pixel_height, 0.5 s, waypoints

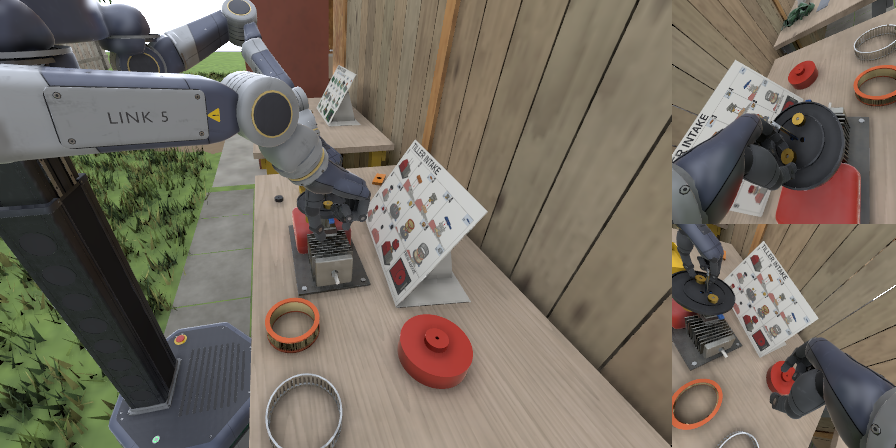R 1 282 405, 0 100 1, 80 0 60, 22, tips 15 21 124, 15 72 126, 6 44 74, -10 40 66, -21 39 59. L -30 385 744, 0 100 1, -80 -1 60, 10, tips 16 -29 124, 15 -66 125, 7 -43 74, -10 -41 66, -21 -39 59. Base. Camera 606, 1 56 83, 100 -1 0

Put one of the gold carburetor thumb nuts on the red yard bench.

R333227324500500500499t500501500i500500500m500500500r500500500l500500501 L322188221500451500490t500484496i502516496m500500495r500500495l501499495 B500500500
